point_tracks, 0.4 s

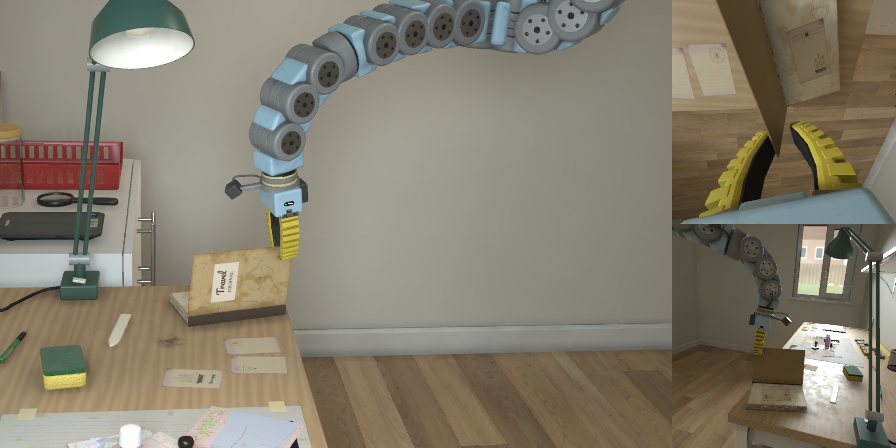R -95 49 1878, 3 90 43, -42 -38 83, 21. Base. Camera 741, 5 -95 -30
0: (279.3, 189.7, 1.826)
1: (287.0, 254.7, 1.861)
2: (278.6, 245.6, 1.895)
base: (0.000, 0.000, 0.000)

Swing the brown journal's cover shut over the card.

0: (262.6, 182.1, 1.915)
1: (272.7, 246.8, 1.918)
2: (264.9, 243.9, 1.954)
